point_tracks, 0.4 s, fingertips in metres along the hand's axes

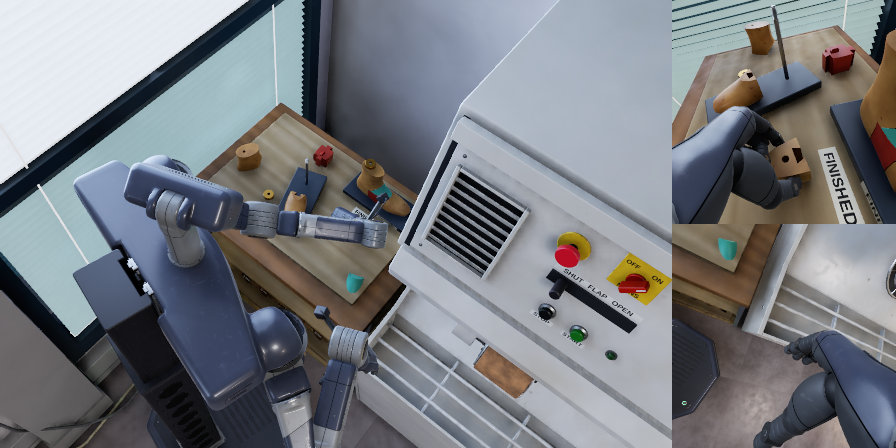R 15 338 1458, -39 66 64, 71 -23 67, 96, tips 15 -12 123, 21 106 124, 4 106 125, -13 107 122, -28 104 102. L 38 -9 1881, 15 13 98, 88 43 -19, 19, tips 15 -23 124, 15 -71 125, 6 -44 66, -10 -41 58, -22 -41 53. Base. Camera 1666, 6 -50 -86
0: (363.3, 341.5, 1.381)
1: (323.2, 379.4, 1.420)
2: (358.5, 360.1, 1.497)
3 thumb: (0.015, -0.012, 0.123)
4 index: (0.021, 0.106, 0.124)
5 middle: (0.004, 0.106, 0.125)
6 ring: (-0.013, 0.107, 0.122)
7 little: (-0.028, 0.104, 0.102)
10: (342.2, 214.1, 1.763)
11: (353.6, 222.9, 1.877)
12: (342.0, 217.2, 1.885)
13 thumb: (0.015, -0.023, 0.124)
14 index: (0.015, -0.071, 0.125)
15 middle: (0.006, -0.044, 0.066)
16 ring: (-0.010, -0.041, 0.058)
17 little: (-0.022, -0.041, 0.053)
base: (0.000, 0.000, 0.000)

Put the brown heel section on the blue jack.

0: (363.2, 341.4, 1.381)
1: (323.2, 379.3, 1.420)
2: (358.5, 360.0, 1.497)
10: (338.7, 209.2, 1.758)
11: (349.6, 218.6, 1.871)
12: (342.8, 214.4, 1.877)
13 thumb: (0.017, -0.042, 0.119)
14 index: (0.018, -0.053, 0.120)
15 middle: (0.006, -0.044, 0.063)
16 ring: (-0.010, -0.041, 0.057)
17 little: (-0.021, -0.041, 0.052)
